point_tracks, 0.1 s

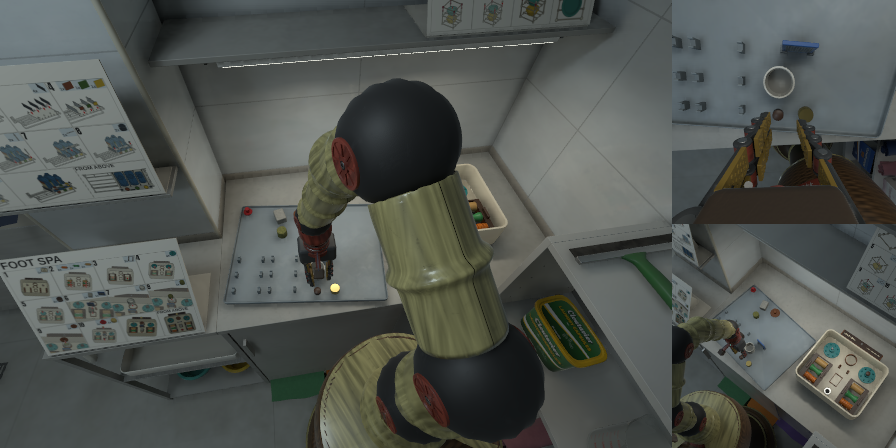R -46 148 904, 1 59 81, 99 -12 8, 36. Base. Camera 1738, 0 -59 -80
0: (316.6, 253.2, 0.807)
1: (309.1, 275.9, 0.901)
2: (328.5, 273.3, 0.906)
base: (0.000, 0.000, 0.000)

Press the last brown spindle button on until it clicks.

0: (312.8, 259.6, 0.820)
1: (305.2, 281.4, 0.914)
2: (324.3, 278.9, 0.919)
